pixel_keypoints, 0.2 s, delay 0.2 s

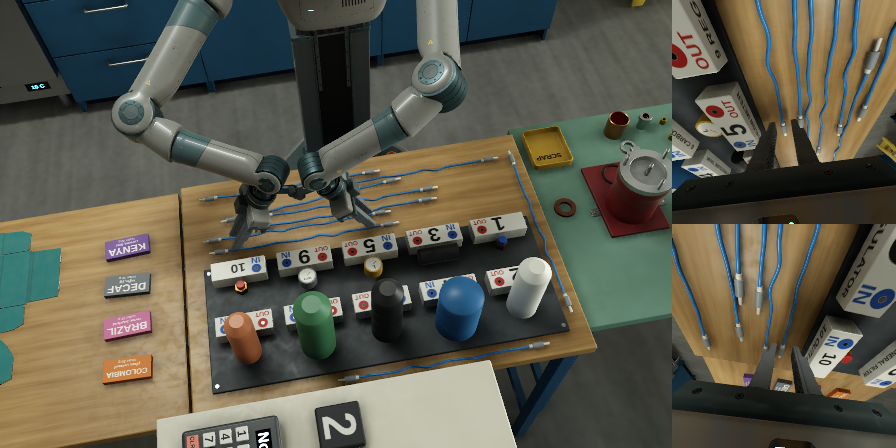R -254 38 1738, -41 58 70, 23 81 -54, 28. L 83 -18 1758, 51 39 77, -16 -83 53, 28. Base. Camera 2326, -5 -54 -84

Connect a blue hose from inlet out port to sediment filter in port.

R415480502400509503401532503 L507458501528478500532500500 B500500500
